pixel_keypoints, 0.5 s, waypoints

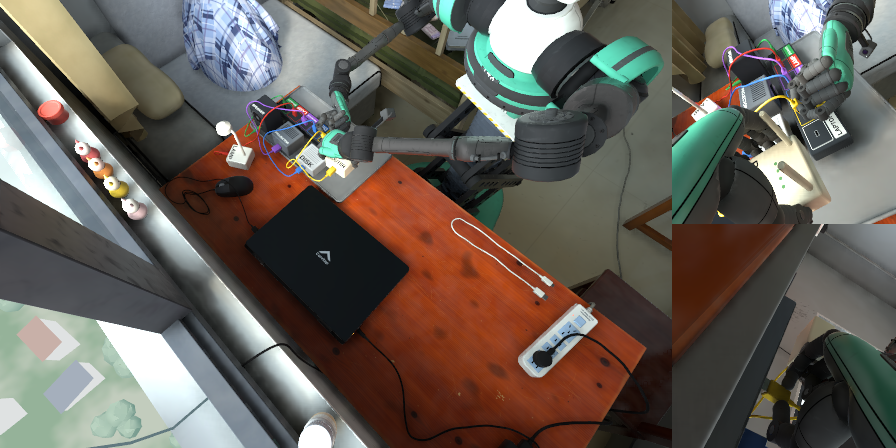R -39 -260 1010, -68 72 -11, 71 63 -32, 4, tips 17 32 108, 18 58 108, 7 45 62, -10 43 56, -22 42 50. L 22 -186 925, 15 29 94, 72 62 -31, 63, tips 16 -8 124, 21 -86 125, 4 -86 125, -12 -85 122, -27 -85 110. Base. Camera 878, -3 -41 -91

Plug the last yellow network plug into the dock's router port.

R513328501484368499488371502t505531477i507473475m500500499r500500500l501500500 L501362499516408502498387497t504440477i499536492m501518496r501509499l501501500 B500500500
